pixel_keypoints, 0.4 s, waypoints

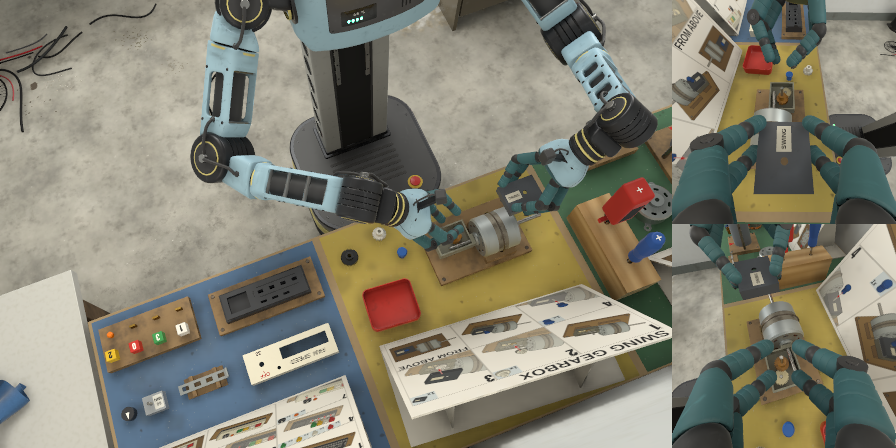R 206 -1 1076, 77 17 62, 7 93 -35, 18, tips 19 -18 131, 19 16 130, -19 16 130, -19 -16 130. L 331 -55 1072, -60 50 63, -35 -87 35, 36, tips 19 26 131, 19 -26 131, -19 -33 132, -19 33 132. Base. Camera 1165, -7 -35 -93

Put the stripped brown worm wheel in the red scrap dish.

R583489513623481516630512514t500498501i500504501m500504501r500496501 L736396501673432502689474500t500499500i500500500m500543482r500457482 B500500500
